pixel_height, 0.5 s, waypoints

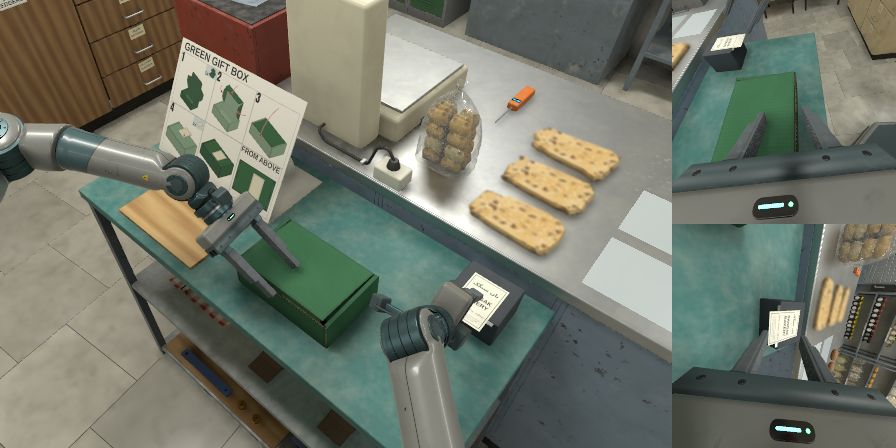R 232 803 524, 49 64 59, 46 -77 45, 58. L -104 833 620, 65 66 -37, -54 6 -84, 67. Base. Camera 933, 0 74 67, 100 0 0

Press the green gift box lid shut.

R461311121497497496503 L280274103486501512499 B500500500
